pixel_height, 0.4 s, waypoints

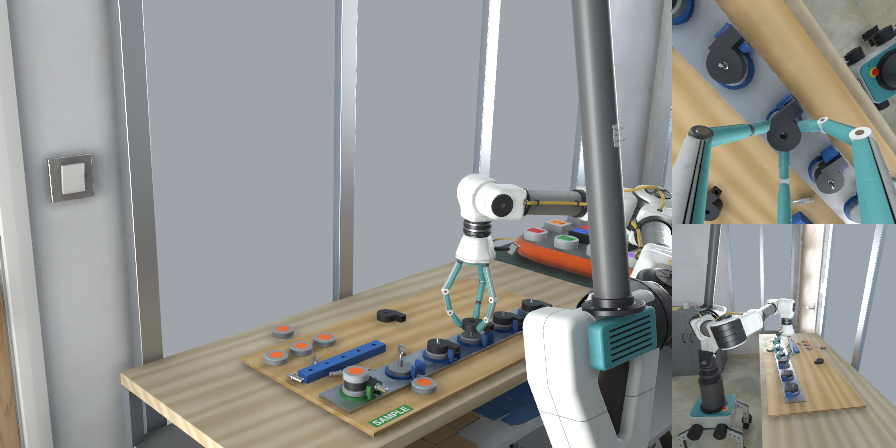R 305 676 1568, 0 100 -1, -47 -1 -88, 37, tips 0 -25 199, 22 13 199, -21 12 199. Base. Camera 742, 0 28 96, 100 -1 0

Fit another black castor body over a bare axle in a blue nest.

R470328050500500500485t500512497i486489495m515490495 B500500500
